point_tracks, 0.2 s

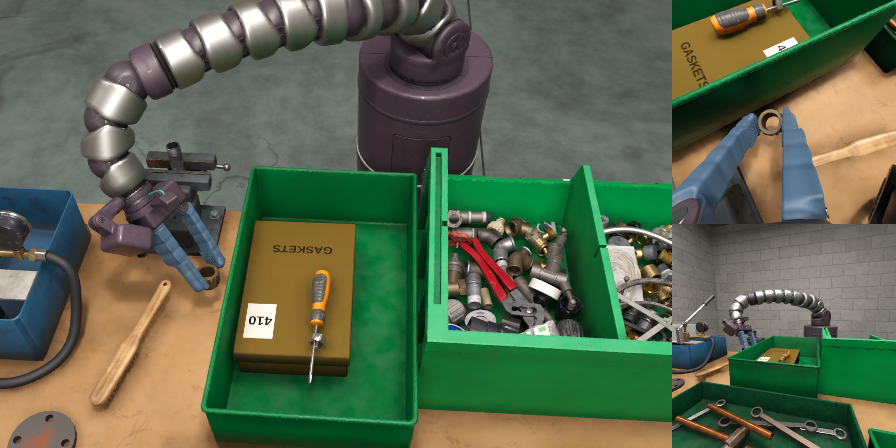R -247 106 1280, 49 79 38, -43 60 -67, 42. Camera 1127, -1 -65 -76
0: (161.3, 229.9, 1.235)
1: (209.1, 270.3, 1.301)
2: (189.9, 292.6, 1.259)

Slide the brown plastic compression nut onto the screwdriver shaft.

0: (159.2, 215.7, 1.196)
1: (201.3, 265.9, 1.256)
2: (183.9, 283.0, 1.211)
